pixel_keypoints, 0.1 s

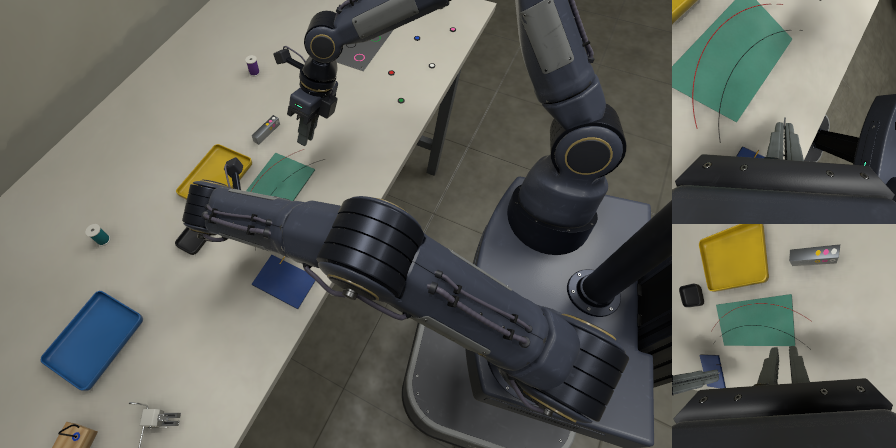R -64 -187 938, -21 63 75, 48 -60 64, 14. L -94 -1 870, 45 11 89, 88 -21 -42, 2. Camera 1619, -6 -50 -87

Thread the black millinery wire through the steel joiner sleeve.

R478299504466377504473365504 L419491498463488495452495499
